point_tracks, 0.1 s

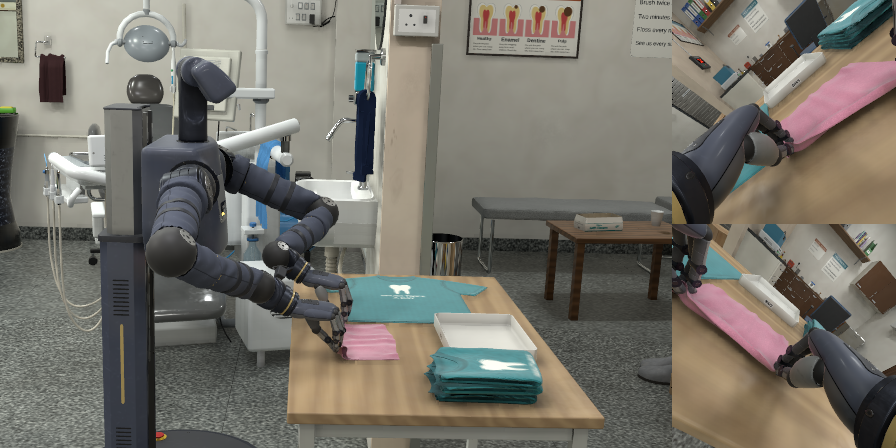R -5 271 1961, 35 91 25, 93 -37 5, 0, tips 15 45 124, 22 52 126, 6 46 124, -13 47 122, -27 49 109. L 13 230 2159, 33 93 16, -94 31 17, 0, tips 17 -41 125, 22 -54 127, 6 -49 126, -12 -47 121, -28 -49 109. Base. Camera 705, 3 -98 -21
0: (313.8, 295.9, 1.931)
1: (328.5, 344.6, 1.960)
2: (336.7, 341.3, 1.961)
3: (0.015, 0.045, 0.124)
4: (0.022, 0.052, 0.126)
5: (0.006, 0.046, 0.124)
6: (-0.013, 0.047, 0.122)
7: (-0.027, 0.049, 0.109)
10: (324.2, 271.2, 2.141)
11: (336.6, 316.8, 2.161)
12: (344.2, 314.5, 2.158)
13: (0.017, -0.041, 0.125)
14: (0.022, -0.054, 0.127)
15: (0.006, -0.049, 0.126)
16: (-0.012, -0.047, 0.121)
17: (-0.028, -0.049, 0.109)
base: (0.000, 0.000, 0.000)

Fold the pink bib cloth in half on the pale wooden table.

0: (310.1, 295.8, 1.932)
1: (324.7, 344.4, 1.961)
2: (333.0, 341.1, 1.962)
3: (0.020, 0.079, 0.104)
4: (0.019, 0.030, 0.116)
5: (0.005, 0.037, 0.120)
7: (-0.028, 0.050, 0.109)
10: (320.6, 270.8, 2.141)
11: (333.1, 316.4, 2.162)
12: (340.6, 314.1, 2.158)
13: (0.020, -0.078, 0.104)
14: (0.019, -0.030, 0.115)
15: (0.006, -0.038, 0.119)
